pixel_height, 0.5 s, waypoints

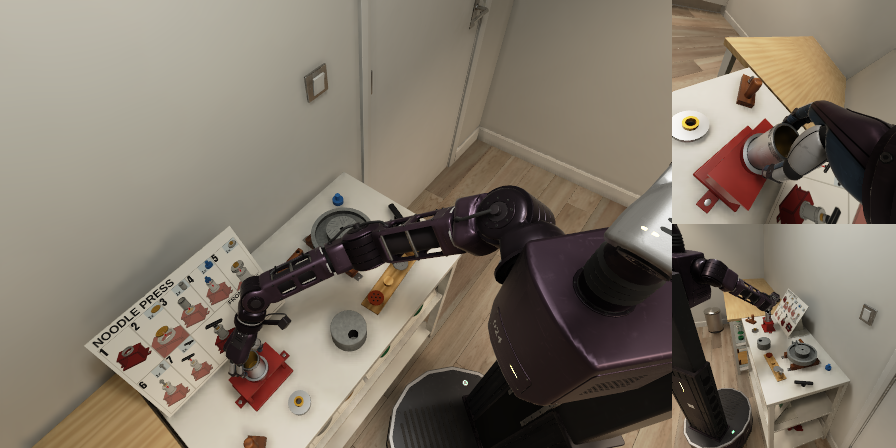R -270 953 305, 0 100 1, -54 1 -84, 52, tips 13 6 105, 20 71 105, 5 71 106, -8 34 55, -17 33 50. Base. Camera 1097, -5 80 59, 100 7 0

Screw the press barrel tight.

R249360146498462500493t500505500i500498500m500498500r500500499l500500500 B500500500
